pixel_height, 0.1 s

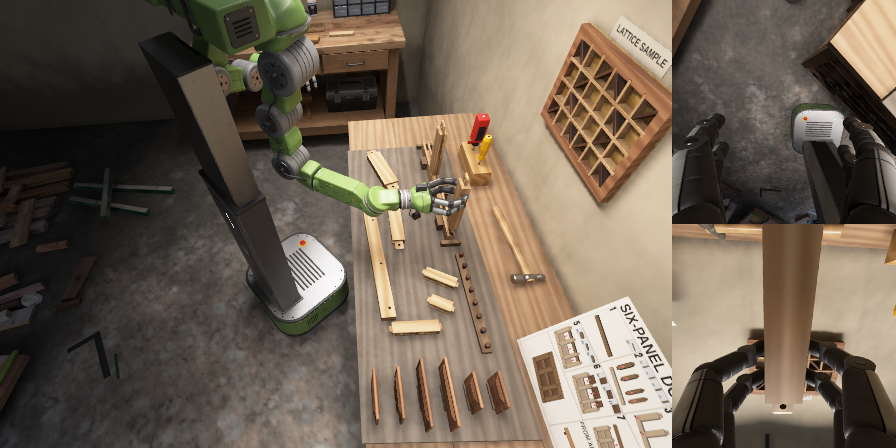R 313 758 686, 100 0 3, -3 7 100, 35, tips 18 -24 145, 18 27 145, -18 24 145, -18 -27 146. L -210 758 1413, 0 100 0, 64 0 -77, 126, tips 18 74 147, 18 -74 147, -18 -74 147, -18 74 147. Base. Camera 989, -6 78 62, 100 8 0

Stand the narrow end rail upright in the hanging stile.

R459195226500500500485t500524490i500464484m500466484r500538482 L301080231500500500500 B500500500
